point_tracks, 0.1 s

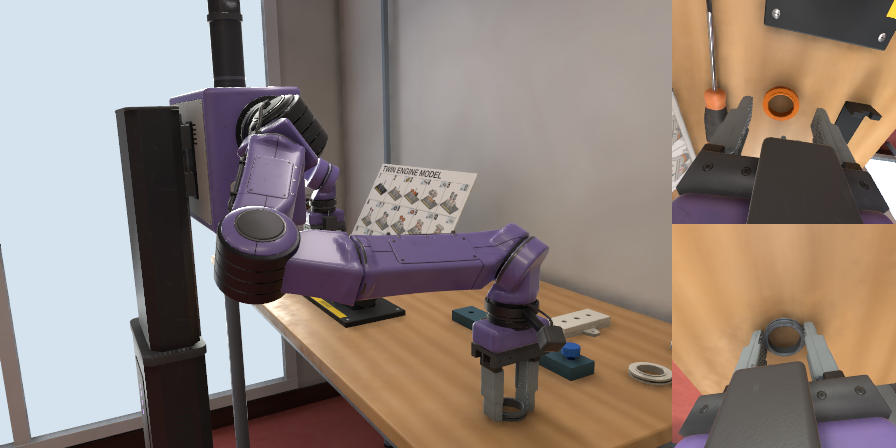R 240 249 767, 4 98 19, 91 -12 41, 47. L -26 87 1416, 4 98 19, -91 12 -41, 72. Base. Camera 416, -4 -98 -19
0: (510.1, 321.1, 0.744)
1: (489.0, 409.1, 0.754)
2: (526.4, 397.2, 0.781)
10: (322.8, 210.9, 1.393)
11: (308.2, 259.7, 1.397)
12: (341.1, 254.6, 1.435)
base: (0.000, 0.000, 0.000)

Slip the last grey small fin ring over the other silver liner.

0: (508.6, 306.3, 0.743)
1: (490.4, 393.7, 0.755)
2: (522.3, 383.9, 0.778)
